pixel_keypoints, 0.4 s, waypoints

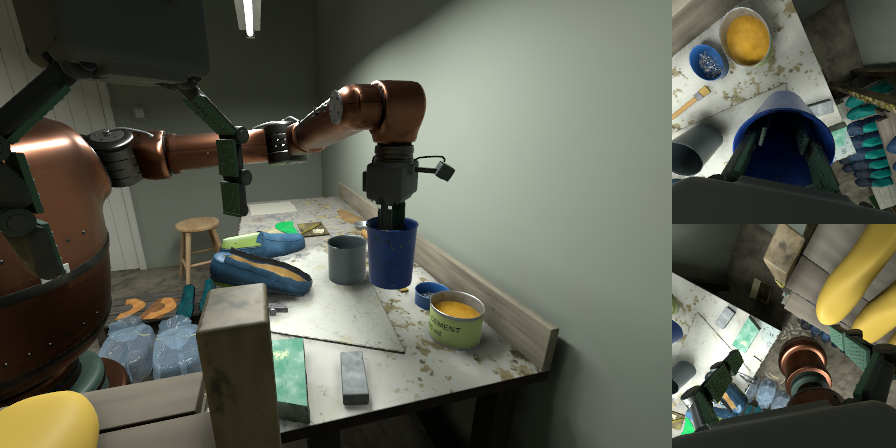R -141 11 255, 2 95 31, -52 27 -81, 138. L 100 68 571, 2 95 31, -52 27 -81, 39. Camera 1093, -2 -95 -30

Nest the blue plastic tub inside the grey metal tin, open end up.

R297279501403484500205576501 L532440693525527686538513679
